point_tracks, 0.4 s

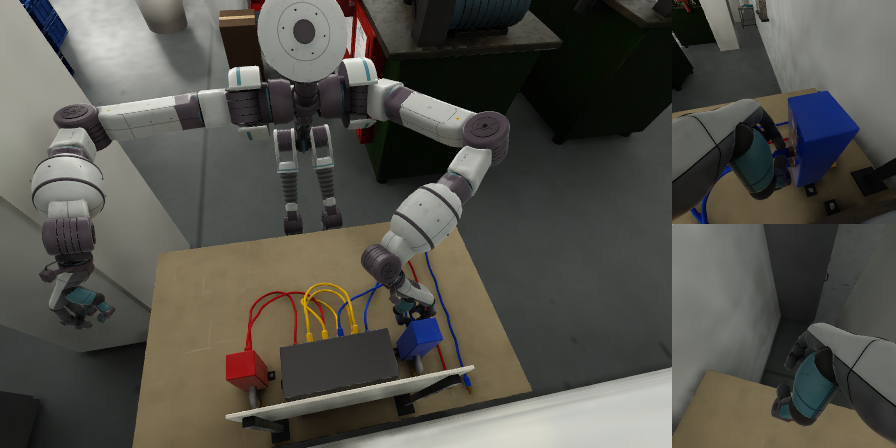R -609 254 825, 42 80 43, -91 35 23, 17, tips 24 32 133, 26 84 135, 9 55 93. L 227 295 954, -3 87 49, -96 10 -24, 1, tips 21 -43 132, 27 -72 136, 9 -55 79. Base. Camera 1069, 3 -56 -83
0: (60.9, 288.9, 0.774)
1: (103.0, 320.1, 0.821)
2: (92.6, 324.1, 0.830)
3: (0.024, 0.032, 0.133)
4: (0.026, 0.084, 0.135)
5: (0.009, 0.055, 0.093)
10: (417.8, 291.2, 0.896)
11: (408.4, 322.9, 0.952)
12: (414.7, 321.7, 0.957)
13: (0.021, -0.043, 0.132)
14: (0.027, -0.072, 0.136)
15: (0.009, -0.055, 0.079)
base: (0.000, 0.000, 0.000)

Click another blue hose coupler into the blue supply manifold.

0: (61.0, 289.4, 0.774)
1: (103.1, 320.5, 0.821)
2: (92.6, 324.5, 0.830)
5: (0.008, 0.055, 0.093)
10: (417.8, 290.0, 0.899)
11: (408.3, 321.6, 0.955)
12: (414.6, 320.4, 0.960)
13: (0.027, -0.062, 0.123)
14: (0.031, -0.053, 0.124)
